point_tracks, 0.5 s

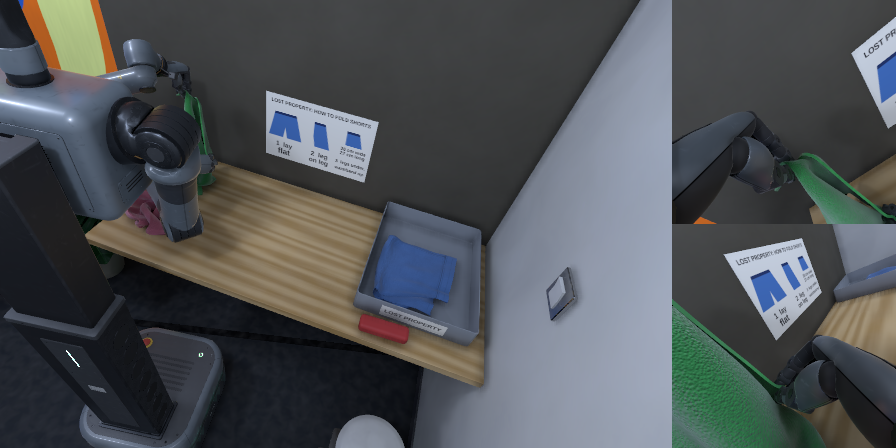R -480 -251 1347, -5 -32 95, 99 10 9, 0, tips 15 41 124, 24 52 124, 6 52 126, -13 47 121. L -509 -445 1213, -7 52 85, -32 80 -51, 0, tips 16 -37 124, 24 -52 125, 6 -52 125, -13 -48 121. Base. Camera 954, 14 -71 -69
0: (197.1, 161.2, 1.233)
1: (204.4, 155.9, 1.346)
2: (209.8, 156.6, 1.348)
3: (0.015, 0.041, 0.124)
4: (0.024, 0.052, 0.124)
5: (0.006, 0.052, 0.126)
6: (-0.013, 0.047, 0.121)
10: (173.3, 59.2, 1.111)
11: (182.9, 93.2, 1.208)
12: (186.1, 89.6, 1.218)
13: (0.016, -0.037, 0.124)
14: (0.024, -0.052, 0.125)
15: (0.006, -0.052, 0.125)
16: (-0.013, -0.048, 0.121)
base: (0.000, 0.000, 0.000)

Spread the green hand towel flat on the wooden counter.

0: (198.9, 160.1, 1.229)
1: (205.6, 155.5, 1.342)
2: (211.1, 155.9, 1.344)
3: (0.023, 0.082, 0.100)
4: (0.022, 0.030, 0.113)
5: (0.006, 0.037, 0.118)
6: (-0.012, 0.047, 0.121)
10: (173.0, 58.9, 1.110)
11: (182.7, 93.0, 1.207)
12: (185.8, 89.4, 1.217)
13: (0.023, -0.079, 0.102)
14: (0.022, -0.027, 0.113)
15: (0.006, -0.038, 0.118)
16: (-0.012, -0.048, 0.121)
